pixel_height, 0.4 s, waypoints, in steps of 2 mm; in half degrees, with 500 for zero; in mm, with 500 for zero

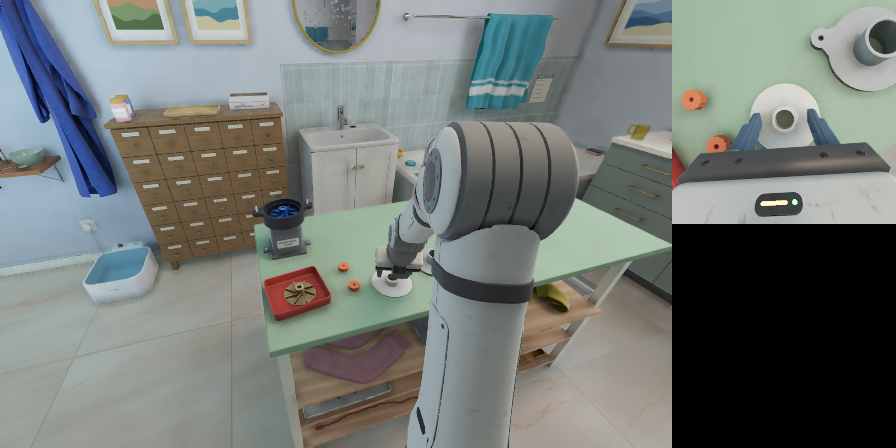R 159 560 593, 3 90 43, 100 0 -8, 63. Camera 1419, 0 55 83, 100 0 0

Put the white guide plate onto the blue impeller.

R391275423500500500500
